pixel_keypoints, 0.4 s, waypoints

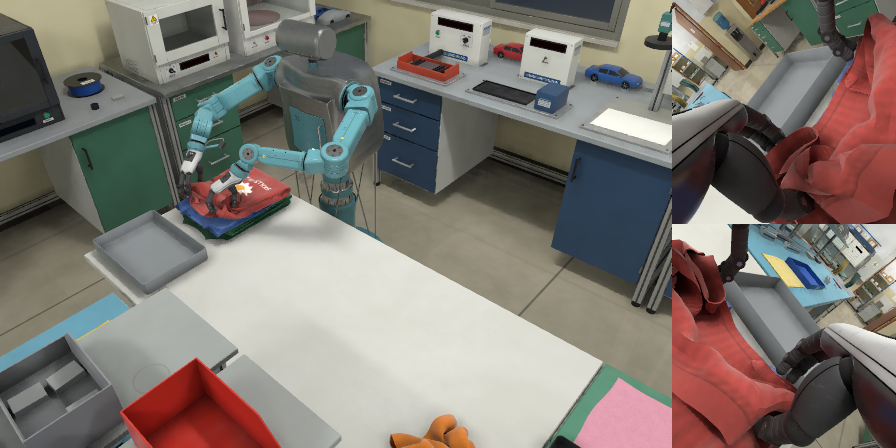R -519 -130 2035, 0 85 52, -42 47 -77, 52, tips 15 13 124, 21 80 125, 4 79 125. L -392 -60 1933, -5 83 56, 90 -21 38, 52, tips 15 -13 124, 21 -80 125, 4 -80 125. Base. Camera 1204, -4 -80 -60

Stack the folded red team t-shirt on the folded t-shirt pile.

R352405497357450485348457485t500501500i500500500m500500500 L382432499384478494367476494t500500500i500500500m500500500 B500500500
